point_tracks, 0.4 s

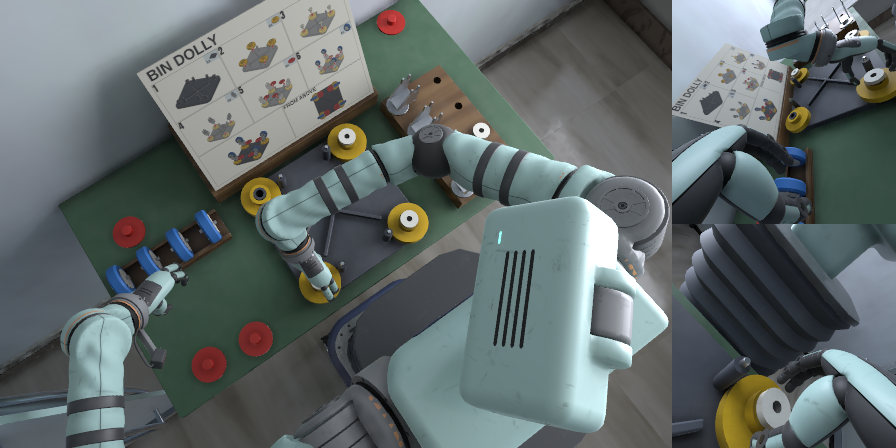R -32 112 1031, -1 29 96, 57 79 -23, 53, tips 12 6 104, 20 72 105, 6 73 105. L -287 124 898, 0 26 97, -35 90 -24, 36, tips 13 -15 104, 20 -64 105, 6 -64 105. Base. Camera 1089, 0 -26 -96
0: (318.0, 265.9, 0.916)
1: (309.3, 263.4, 1.039)
2: (329.4, 292.8, 1.022)
3: (0.012, 0.006, 0.104)
4: (0.020, 0.072, 0.105)
5: (0.006, 0.073, 0.105)
10: (148.7, 283.0, 0.782)
11: (166.2, 307.8, 0.891)
12: (179.6, 278.4, 0.905)
13: (0.013, -0.015, 0.104)
14: (0.020, -0.064, 0.105)
15: (0.006, -0.064, 0.105)
base: (0.000, 0.000, 0.000)

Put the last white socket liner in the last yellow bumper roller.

0: (334.5, 244.0, 0.873)
1: (324.8, 243.1, 0.997)
2: (343.0, 275.6, 0.979)
10: (148.8, 283.0, 0.782)
11: (166.1, 307.9, 0.891)
12: (179.6, 278.3, 0.905)
14: (0.020, -0.063, 0.105)
